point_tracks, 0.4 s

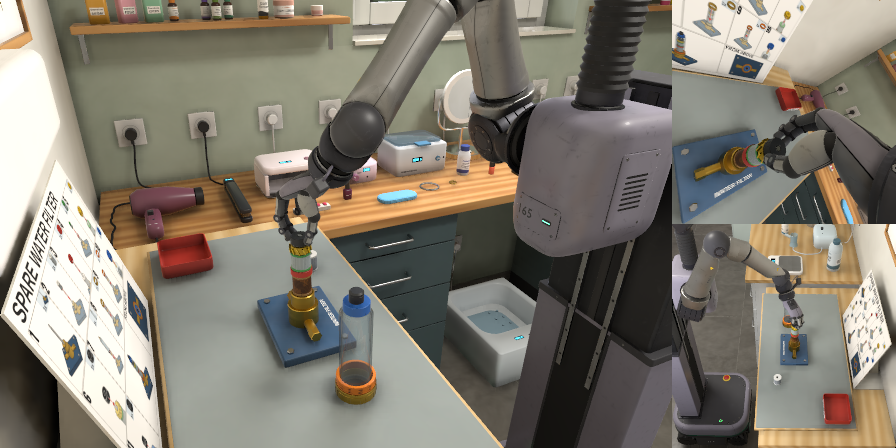R -57 17 737, 1 90 44, -81 -25 53, 21, tips 14 21 104, 20 55 105, 5 56 105, -8 34 50. Base. Camera 533, -1 -89 -45
0: (294.1, 159.4, 0.684)
1: (308.3, 237.7, 0.726)
2: (287.5, 230.6, 0.748)
3: (0.014, 0.021, 0.104)
4: (0.020, 0.055, 0.105)
5: (0.005, 0.056, 0.105)
6: (-0.008, 0.034, 0.050)
base: (0.000, 0.000, 0.000)

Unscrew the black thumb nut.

0: (294.3, 158.8, 0.684)
1: (306.4, 231.6, 0.742)
2: (290.2, 235.1, 0.733)
3: (0.013, 0.042, 0.097)
4: (0.019, 0.047, 0.103)
5: (0.005, 0.048, 0.102)
6: (-0.008, 0.034, 0.049)
